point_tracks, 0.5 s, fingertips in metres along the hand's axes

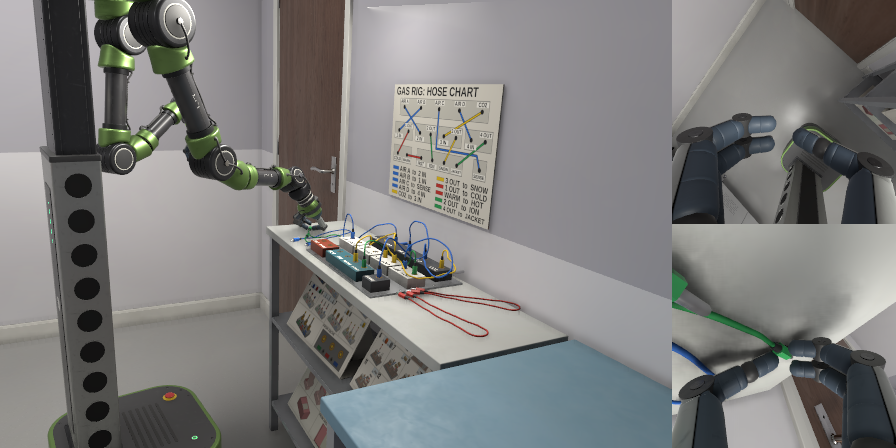R -91 15 1896, -1 60 80, -86 -41 30, 9, tips 0 -14 129, 12 13 131, -12 12 130. L -512 -222 1959, -13 83 55, 86 37 -36, 16, tips 0 17 130, 12 -16 131, -12 -16 130. Base. Camera 1334, 3 -97 -24
0: (308.8, 206.4, 1.801)
1: (313.3, 228.7, 1.892)
2: (306.5, 225.4, 1.901)
3 thumb: (0.000, -0.014, 0.129)
4 index: (0.012, 0.013, 0.131)
5 middle: (-0.012, 0.012, 0.130)
10: (198.0, 134.5, 1.893)
11: (202.3, 165.4, 1.952)
12: (195.0, 162.3, 1.965)
13 thumb: (0.000, 0.017, 0.130)
14 index: (0.012, -0.016, 0.131)
15 middle: (-0.012, -0.016, 0.130)
base: (0.000, 0.000, 0.000)

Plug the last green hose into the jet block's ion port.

0: (310.3, 207.3, 1.800)
1: (313.1, 229.2, 1.893)
2: (307.6, 226.3, 1.900)
3 thumb: (0.000, -0.011, 0.129)
4 index: (0.012, 0.010, 0.130)
5 middle: (-0.012, 0.006, 0.130)
10: (198.1, 134.5, 1.893)
11: (202.4, 165.4, 1.952)
12: (195.0, 162.3, 1.965)
13 thumb: (0.000, 0.018, 0.130)
15 middle: (-0.012, -0.015, 0.131)
